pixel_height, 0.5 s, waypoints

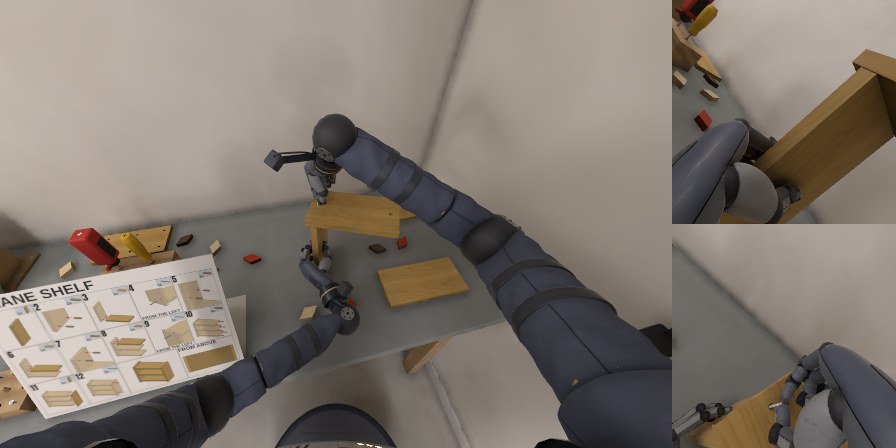R -43 390 446, 4 100 -5, -34 6 94, 0, tips 18 35 106, 19 55 107, 6 44 72, -10 40 65, -21 39 59. L -48 552 435, 16 0 99, 98 13 -15, 9, tips 16 -34 124, 21 -58 125, 3 -57 125, -12 -55 119, -27 -54 108. Base. Head 0 47. Camera 673, 0 73 68, 100 0 0

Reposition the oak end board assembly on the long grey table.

R318200276500500500500t500502500i500499500m500500500r500500500l500500501 L318243119499500499491t504448465i498529485m502513493r501508496l501503499 B500500500
